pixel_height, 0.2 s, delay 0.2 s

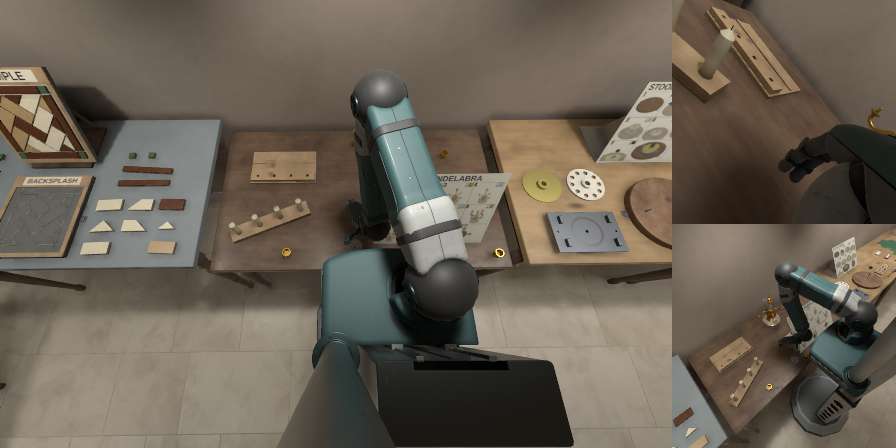R 68 901 363, 1 100 1, -31 0 95, 83, tips 15 -2 125, 24 96 125, 7 96 125. Base. Head 0 69. Camera 988, 0 93 36, 100 0 0

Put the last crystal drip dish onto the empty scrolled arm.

R355240050499496501501t500500500i500501499m500500500 B500500500 E500499
